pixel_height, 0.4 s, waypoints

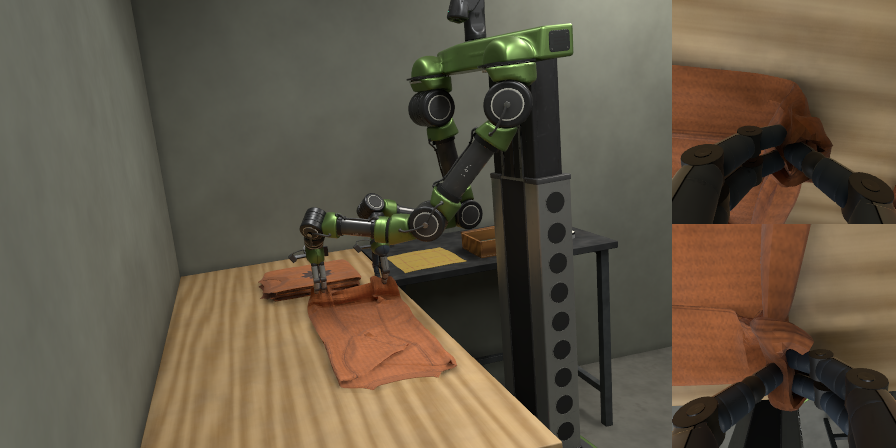R 86 571 1817, 0 100 0, -20 0 98, 1, tips 0 -8 144, 12 9 146, -12 11 146. L -120 570 1794, 0 100 0, -20 0 98, 0, tips 0 8 144, 12 -6 145, -12 -5 146. Base. Camera 646, -2 20 98, 99 12 0

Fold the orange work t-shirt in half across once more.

R386277092500500500499t500529480i500475486m500475487 L321286094500500500500t500469480i500522488m500526485 B500500500
